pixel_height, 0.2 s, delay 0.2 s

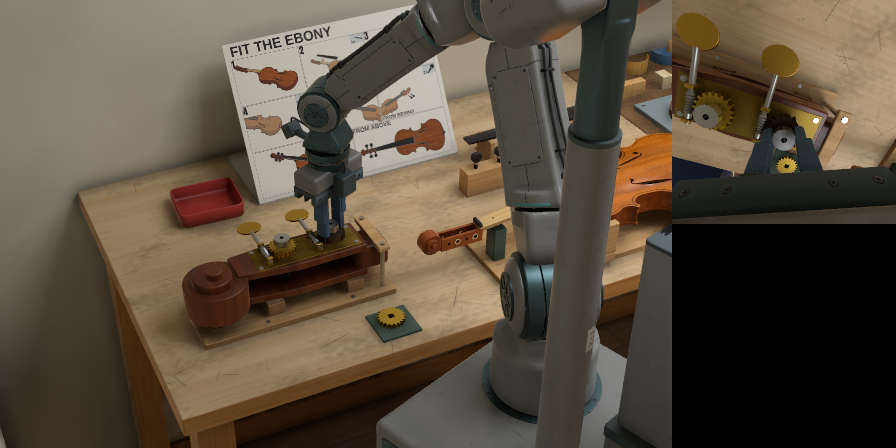R -38 1042 1483, 0 100 1, 68 -1 73, 24. Base. Camera 1173, -2 57 82, 100 3 0

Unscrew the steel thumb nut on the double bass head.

R330224130499484499511 B500500500
